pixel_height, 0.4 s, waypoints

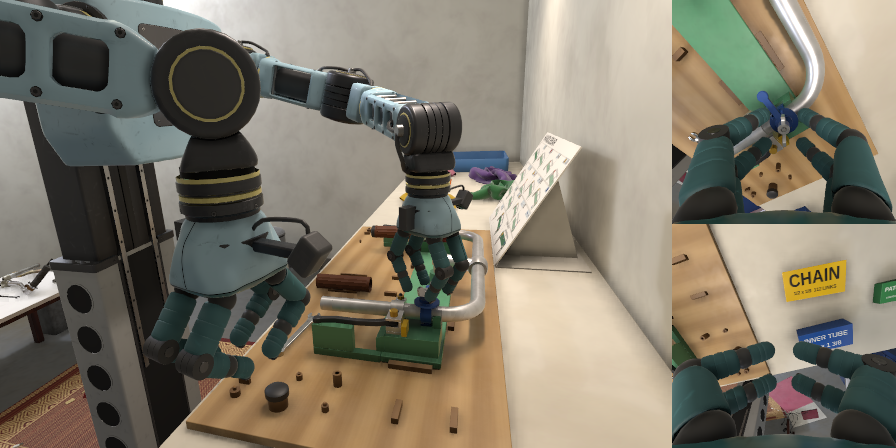R -88 201 300, -1 100 0, -55 0 -84, 15, tips 19 -15 109, 19 16 109, -19 15 109, -19 -15 109. L 118 251 560, 0 100 0, 59 1 -81, 28, tips 19 22 131, 19 -22 131, -19 -22 131, -19 22 131. Base. Camera 364, -2 26 96, 100 6 0

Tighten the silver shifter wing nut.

R243368163500500500501t500500500i500500500m500499499r500500500 L426284112500497500493t500495500i500505500m500504500r500495500 B500500500
